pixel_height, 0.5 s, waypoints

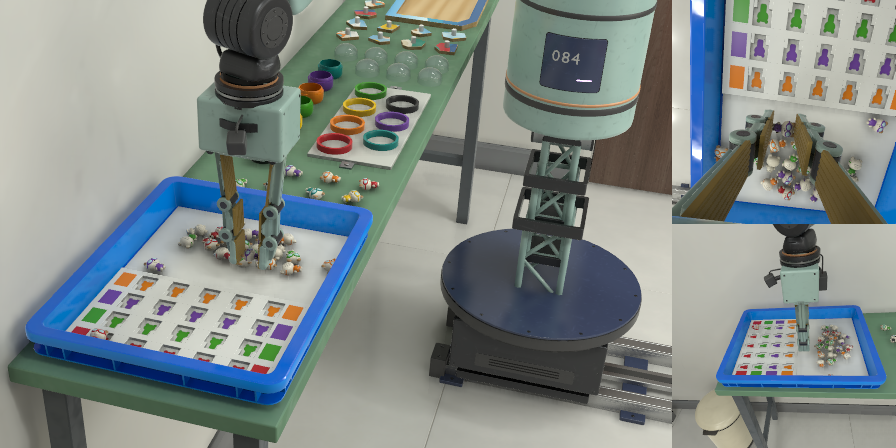R -99 771 1225, 0 100 0, -96 0 29, 30. Camera 847, 1 51 86, 100 -3 0

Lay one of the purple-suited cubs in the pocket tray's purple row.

R253264080498590502498
